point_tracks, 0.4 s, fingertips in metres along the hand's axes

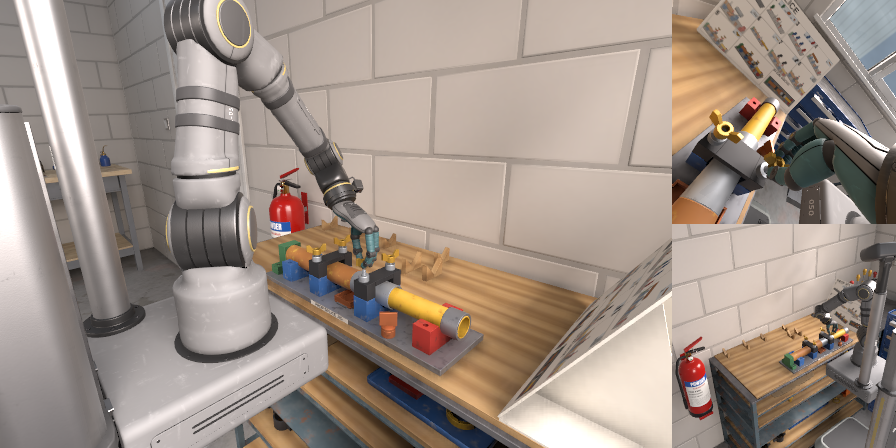R 54 69 688, 5 96 27, 56 20 -80, 11, tips 13 27 104, 18 51 106, 3 50 106. Base. Camera 411, -4 -96 -28
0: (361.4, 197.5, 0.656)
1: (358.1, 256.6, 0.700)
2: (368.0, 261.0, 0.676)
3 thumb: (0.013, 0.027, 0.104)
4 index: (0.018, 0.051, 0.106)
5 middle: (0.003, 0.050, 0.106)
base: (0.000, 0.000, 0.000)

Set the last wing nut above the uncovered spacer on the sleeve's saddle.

0: (361.5, 199.7, 0.658)
1: (360.1, 259.8, 0.696)
2: (366.6, 262.6, 0.680)
3 thumb: (0.014, 0.041, 0.100)
4 index: (0.017, 0.041, 0.103)
5 middle: (0.004, 0.045, 0.103)
